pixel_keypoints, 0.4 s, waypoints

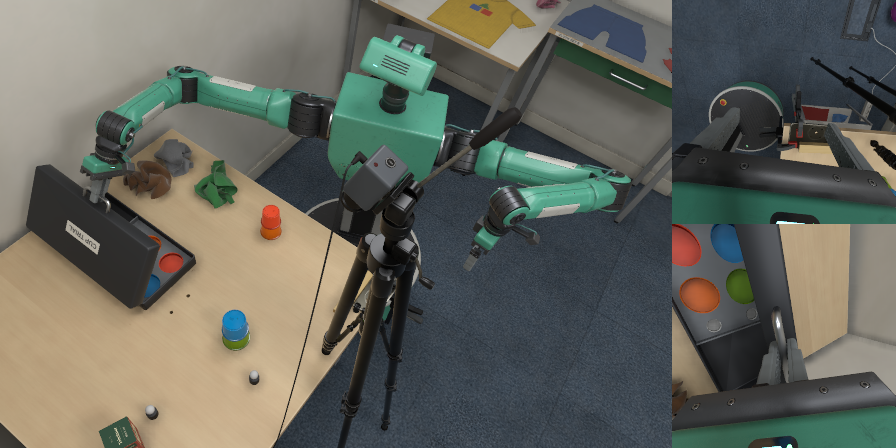R -646 -73 1399, -40 83 39, -42 21 -88, 10. L 385 75 1387, -11 57 81, -64 59 -50, 110. Base. Camera 1418, 11 -58 -81

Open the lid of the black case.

R253413467248470468241473472 L657502500 B500500500
